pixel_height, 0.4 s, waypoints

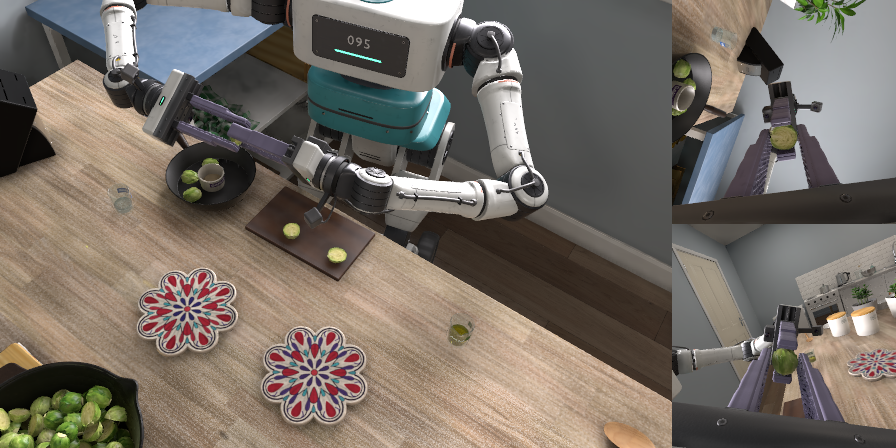R -156 743 811, 88 0 -47, -41 50 -76, 36. L -148 743 805, -88 0 48, -24 -87 -44, 35. Base. Camera 978, 2 77 63, 100 -3 0

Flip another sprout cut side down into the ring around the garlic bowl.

R236133235500500500505 L240135235500500500499
